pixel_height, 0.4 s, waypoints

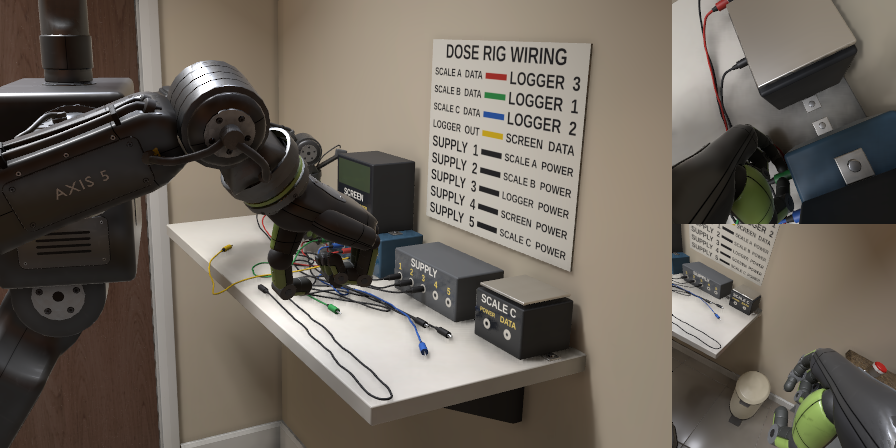R -12 242 664, -5 97 23, 88 -6 46, 10, tips 18 29 106, 17 65 108, 6 43 74, -10 40 66, -21 39 60. L -17 476 1653, 44 81 -38, 46 -57 -68, 0, tips 15 -37 106, 18 -56 110, 6 -45 62, -10 -42 56, -22 -42 51. Base. Camera 504, 0 25 97, 100 -1 0

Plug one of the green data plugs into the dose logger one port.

R321293262500500500501t500500500i500500499m500500500r500500500l500500500 L331240031499498501500t506476481i506527478m500500500r500500501l501501501 B500500500
